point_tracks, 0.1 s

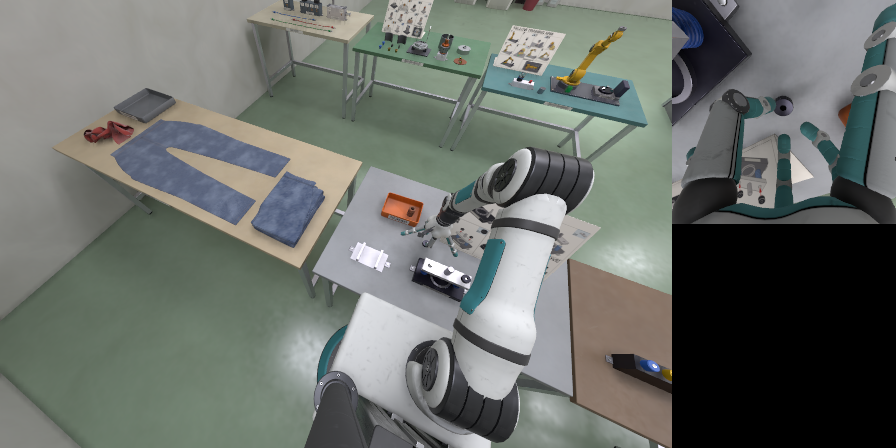R 410 64 982, 0 51 86, 44 -77 46, 44, tips 0 -30 147, 113 -37 129, 18 25 147, -18 24 147, -113 -37 129. Base. Camera 1790, 0 -51 -86
0: (439.6, 223.5, 0.879)
1: (426.7, 243.5, 0.967)
2: (430.3, 231.7, 0.996)
3: (0.000, -0.030, 0.147)
4: (0.113, -0.037, 0.129)
5: (0.018, 0.025, 0.147)
6: (-0.018, 0.024, 0.147)
7: (-0.113, -0.037, 0.129)
base: (0.000, 0.000, 0.000)

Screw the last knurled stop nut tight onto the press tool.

0: (438.0, 225.6, 0.891)
1: (425.5, 245.1, 0.979)
2: (429.1, 233.4, 1.009)
3: (0.000, -0.030, 0.146)
4: (0.112, -0.036, 0.129)
5: (0.017, 0.025, 0.146)
6: (-0.017, 0.024, 0.147)
7: (-0.112, -0.036, 0.130)
